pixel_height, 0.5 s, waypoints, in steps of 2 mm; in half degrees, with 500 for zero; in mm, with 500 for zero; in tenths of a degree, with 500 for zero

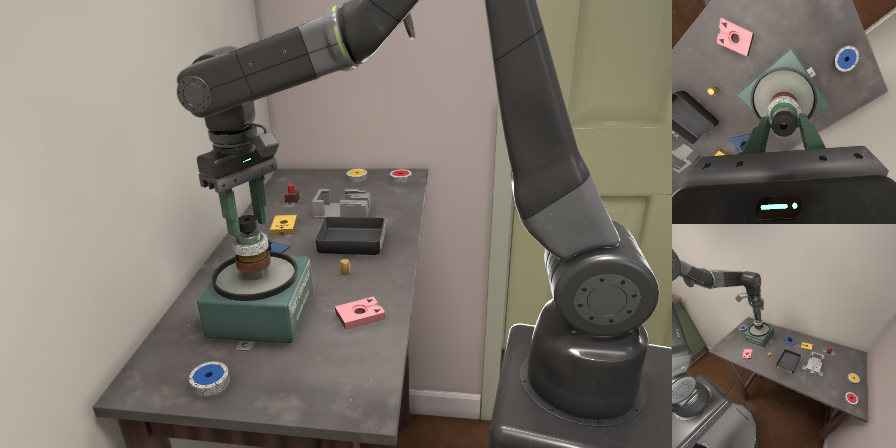R -167 370 784, 0 100 0, -68 0 -73, 42. Base. Camera 1447, -3 44 90, 100 7 0

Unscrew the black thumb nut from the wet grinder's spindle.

R246220539500626500500
